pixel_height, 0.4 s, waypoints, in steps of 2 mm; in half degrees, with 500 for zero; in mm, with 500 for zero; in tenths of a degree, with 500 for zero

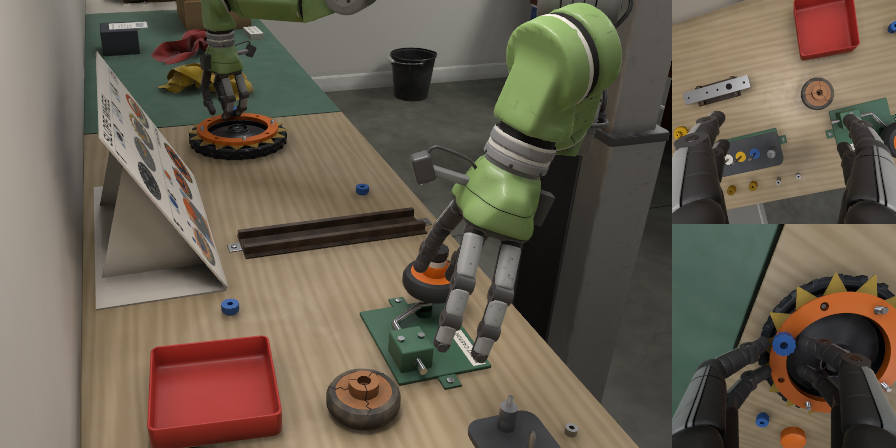R -245 564 1570, 0 100 0, 70 0 -72, 31, tips 18 -24 147, 18 24 146, -18 23 147, -18 -23 147. L 118 407 590, -31 95 -8, -2 8 100, 126, tips 18 74 147, 18 -74 147, -18 -74 147, -18 74 147. Base. Camera 1438, 1 48 88, 100 -1 0

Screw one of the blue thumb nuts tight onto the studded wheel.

R230110436500406500501t500500500i500501500m500500500r500500500 L449300515500500500500 B500500500
